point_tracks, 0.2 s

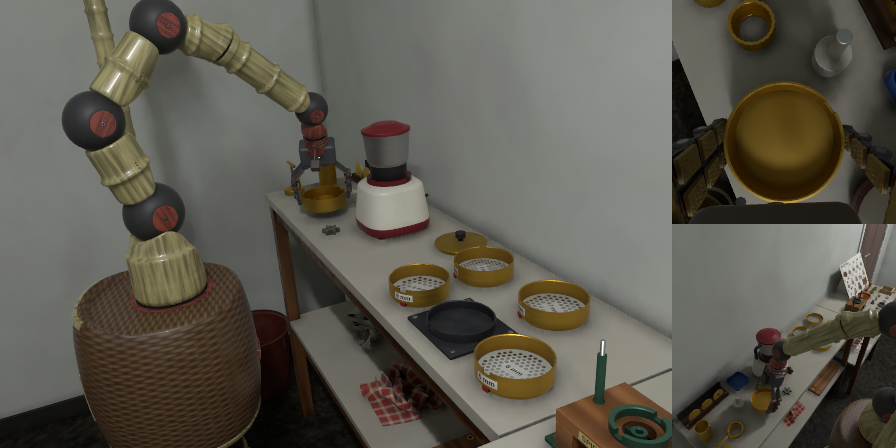R -33 -76 1623, 10 74 67, 99 -9 -5, 118. Base. Camera 574, -10 -93 -36
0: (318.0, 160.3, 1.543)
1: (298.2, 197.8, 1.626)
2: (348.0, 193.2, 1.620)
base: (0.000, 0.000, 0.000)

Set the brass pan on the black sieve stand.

0: (300.7, 149.8, 1.504)
1: (287.5, 187.0, 1.597)
2: (332.3, 185.4, 1.569)
